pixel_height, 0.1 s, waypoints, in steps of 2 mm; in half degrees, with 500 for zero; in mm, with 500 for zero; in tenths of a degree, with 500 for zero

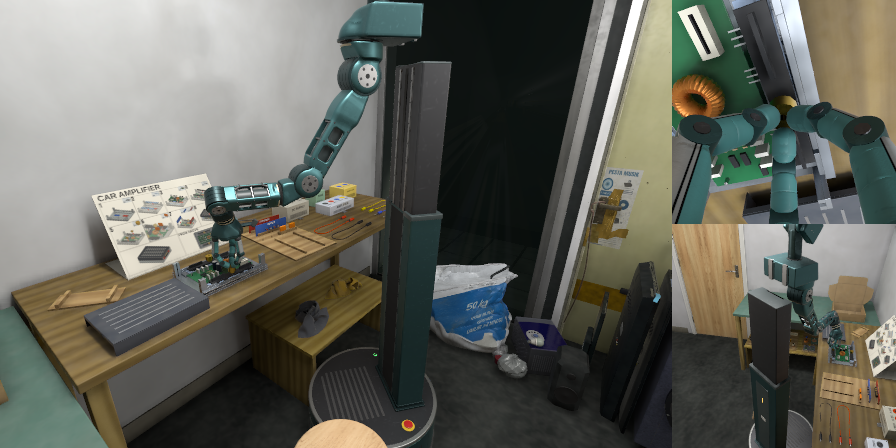R -343 517 1015, -1 100 -1, 6 -1 -100, 7, tips 0 -13 152, 10 6 152, -10 6 152. Base. Camera 1422, 0 35 94, 100 0 0

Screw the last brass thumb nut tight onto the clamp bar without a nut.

R230261454501472499503t500500500i502501501m498501502 B500500500
